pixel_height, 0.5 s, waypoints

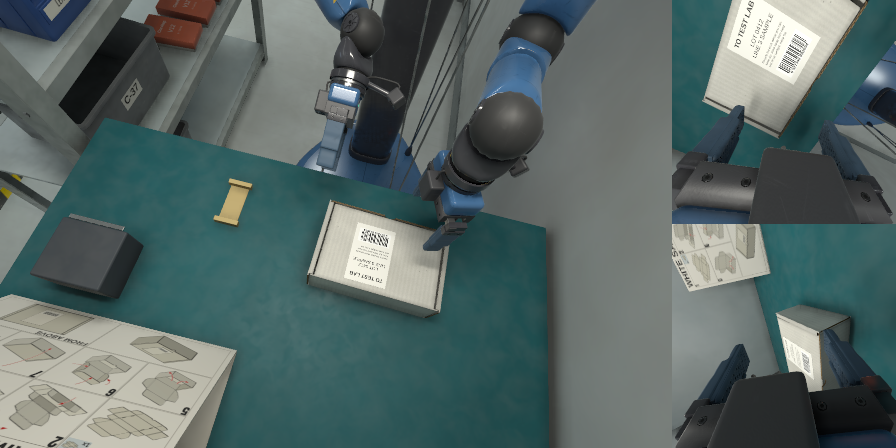R 38 526 337, -21 50 -84, 12 87 48, 94. L 209 525 237, -6 100 -7, -5 7 100, 94. Base. Camera 687, 9 92 38, 100 -10 0

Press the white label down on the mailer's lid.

R327161161500500500500 L455202182498481503500 B500500500
